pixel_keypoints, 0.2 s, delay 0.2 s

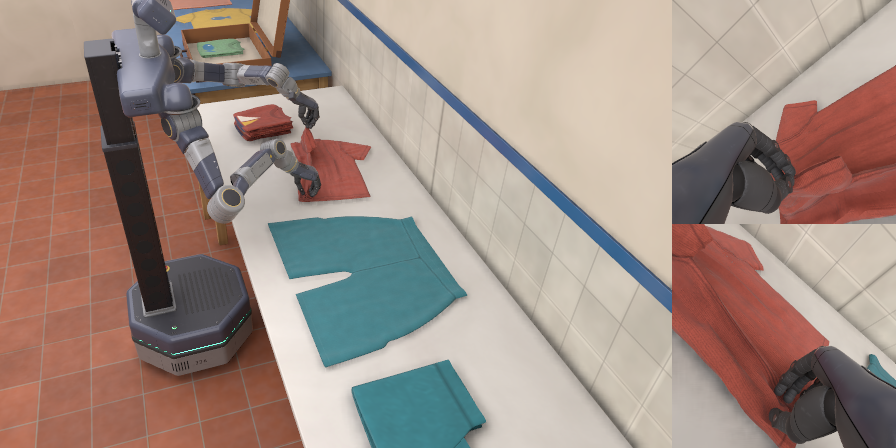R -105 -120 2112, 1 78 63, 94 -21 25, 14, tips 15 32 124, 21 62 125, 4 60 125, -13 55 122, -28 57 110. L -107 -380 2244, -4 79 61, -95 17 -28, 0, tips 16 -45 121, 21 -54 124, 4 -56 124, -13 -52 122, -27 -54 109. Base. Camera 1226, 1 -79 -62

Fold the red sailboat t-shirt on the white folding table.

R469409500467451501474449500t500500500i500501500m500500500r500500500l500500500 L458304488458347489463346489t501495498i499504499m500502499r500499500l500500500
